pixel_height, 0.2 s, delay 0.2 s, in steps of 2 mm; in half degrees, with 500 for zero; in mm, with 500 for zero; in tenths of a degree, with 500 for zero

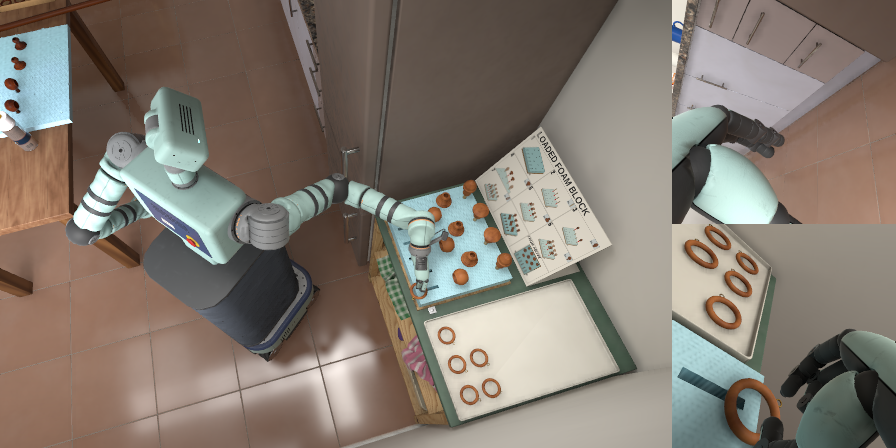R 220 1295 395, 0 99 -13, -3 -13 -99, 11, tips 14 23 91, 15 56 92, 5 37 62. L -701 1524 837, -14 94 30, -62 16 -77, 81, tips 13 10 103, 18 -89 104, 3 -90 105. Base. Camera 2216, -3 91 42, 100 3 0

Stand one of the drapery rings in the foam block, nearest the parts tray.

R419282461495489500501t500499500i500500500m500500500 L176196346500500500500 B500500500
